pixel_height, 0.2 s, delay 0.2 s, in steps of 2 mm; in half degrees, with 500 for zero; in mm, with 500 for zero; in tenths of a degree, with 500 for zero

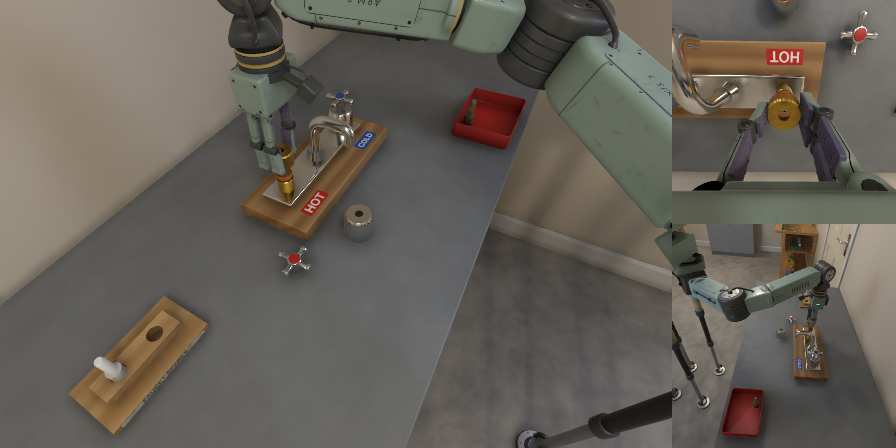R -104 364 457, 0 100 0, -48 0 -87, 39. Base. Camera 1243, -3 77 64, 100 3 0

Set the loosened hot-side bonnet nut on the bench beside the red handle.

R257165446500500500491 B500500500
